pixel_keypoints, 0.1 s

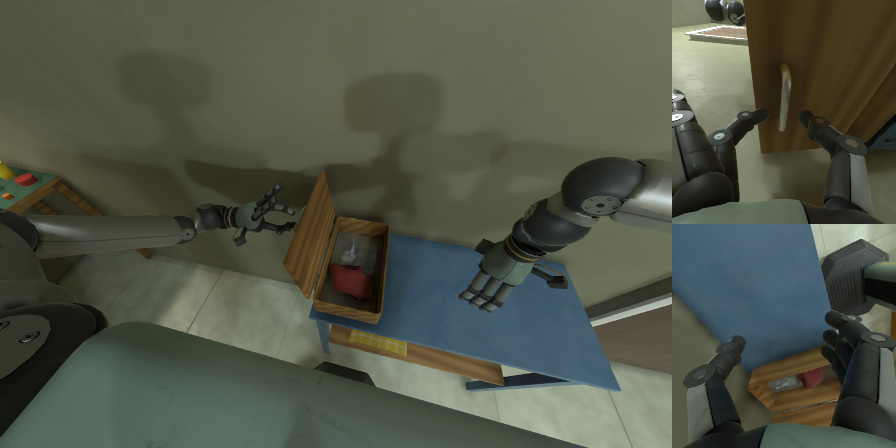R 344 139 537, -1 61 79, -54 66 -52, 91, tips 0 -55 145, 23 54 147, 0 54 147, -23 54 147. L -127 -14 628, 100 3 -4, 2 62 78, 34, tips 0 27 145, 23 -103 129, 0 -25 146, -23 -102 129. Base. Camera 727, 0 -62 -78

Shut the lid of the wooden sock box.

R688554477658563485649623476t500500500i500500500m500500500r500500500 L417490499460499494457483504t500500501i500501500m500500500r500500500 B500500500
